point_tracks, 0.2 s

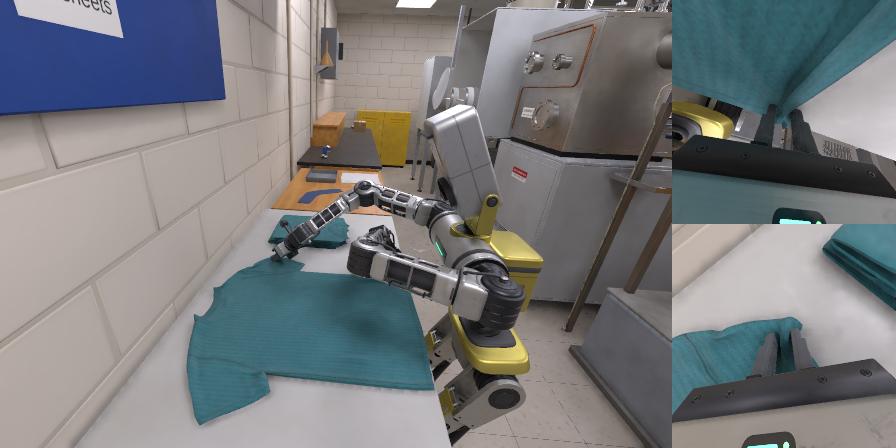R -241 136 1234, -59 49 64, 57 -32 76, 21. L 236 202 1131, 43 78 45, -21 -40 89, 22. Base. Camera 1501, 4 -91 -41
0: (290.0, 243.2, 1.157)
1: (271.8, 258.6, 1.219)
2: (279.1, 254.5, 1.250)
10: (387.1, 253.4, 1.077)
11: (396.2, 274.2, 1.150)
12: (400.7, 280.5, 1.112)
base: (0.000, 0.000, 0.000)

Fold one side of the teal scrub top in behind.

0: (289.6, 244.2, 1.154)
1: (271.8, 259.2, 1.218)
2: (278.3, 255.6, 1.246)
10: (387.4, 254.2, 1.073)
11: (396.7, 275.4, 1.144)
12: (400.6, 280.9, 1.111)
